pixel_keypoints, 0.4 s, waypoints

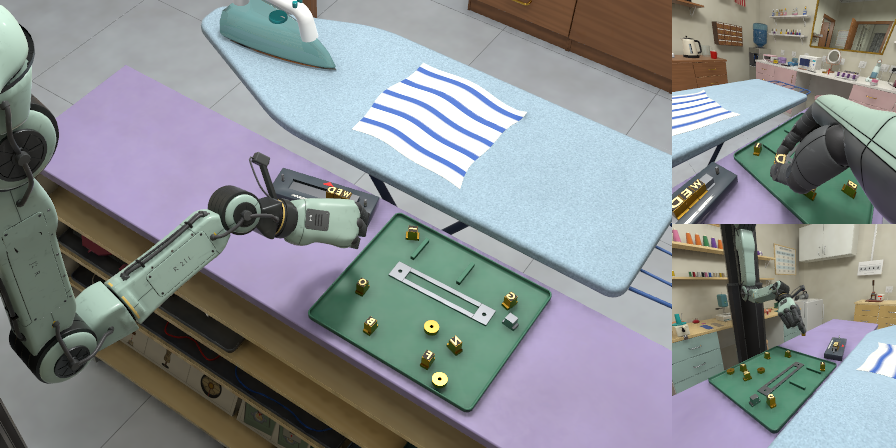R 27 1 1689, 31 17 94, 95 3 -32, 4, tips 19 39 148, 21 70 150, 8 54 76, -13 52 67. Camera 1408, -1 -65 -76

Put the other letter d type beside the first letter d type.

R493448521499468521508464524t503518494i503482493m500499501r500500500
